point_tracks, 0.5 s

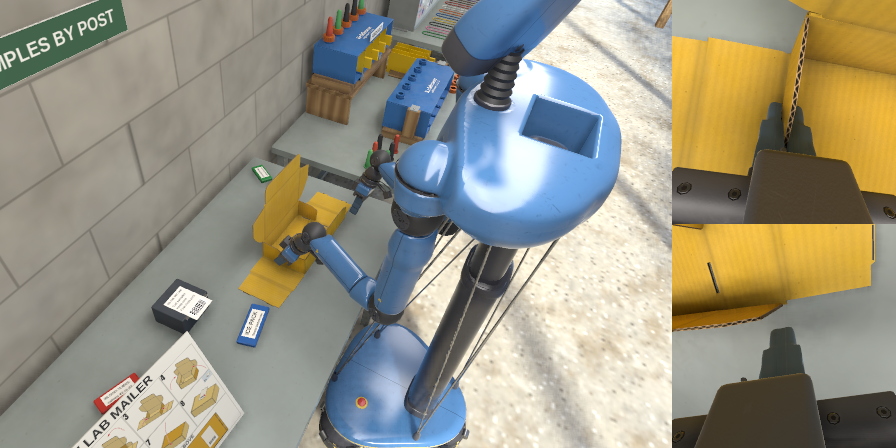R 68 -52 1717, -40 77 49, 38 -35 86, 0. L -190 121 1545, -56 40 73, 44 -60 67, 6. Base. Camera 1207, 9 -71 -70
0: (366.8, 183.2, 1.658)
1: (352.2, 210.0, 1.709)
2: (354.0, 208.3, 1.726)
10: (296.5, 245.6, 1.457)
11: (281.1, 256.0, 1.553)
12: (277.1, 261.1, 1.536)
base: (0.000, 0.000, 0.000)

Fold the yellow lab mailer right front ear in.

0: (355.4, 186.5, 1.650)
1: (341.7, 213.7, 1.701)
2: (343.6, 211.9, 1.718)
10: (297.1, 247.1, 1.461)
11: (280.9, 257.8, 1.555)
12: (277.8, 261.7, 1.542)
